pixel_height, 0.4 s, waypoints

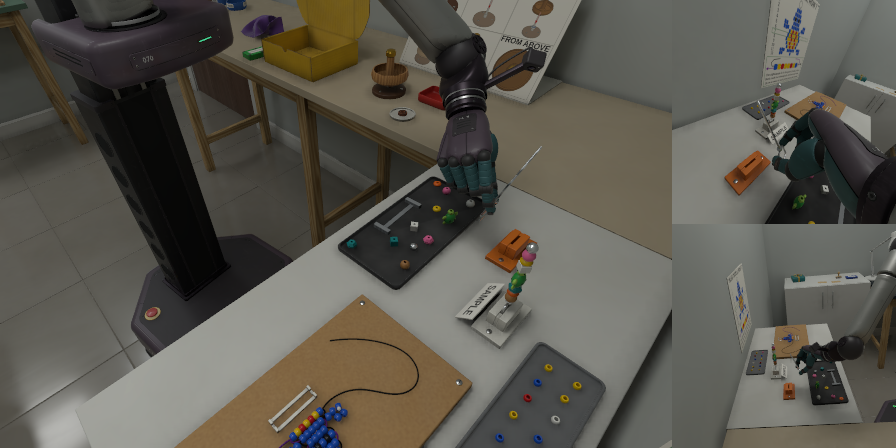R 217 384 454, 31 86 -40, -42 -26 -87, 9, tips 15 30 124, 15 63 125, 7 45 63, -10 43 56, -22 42 51. Camera 477, -3 68 73, 100 4 0

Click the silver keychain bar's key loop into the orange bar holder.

R513210083501524465491t502520493i503480493m500500500r500500500l501499500
